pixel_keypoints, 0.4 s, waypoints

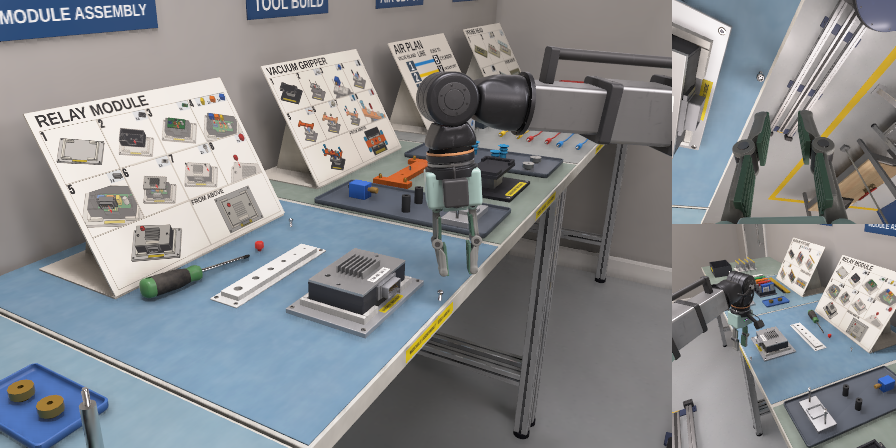R 171 54 870, 11 96 24, 99 -9 -10, 27. Camera 446, -1 -93 -37

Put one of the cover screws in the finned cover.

R610428513592552516617542543
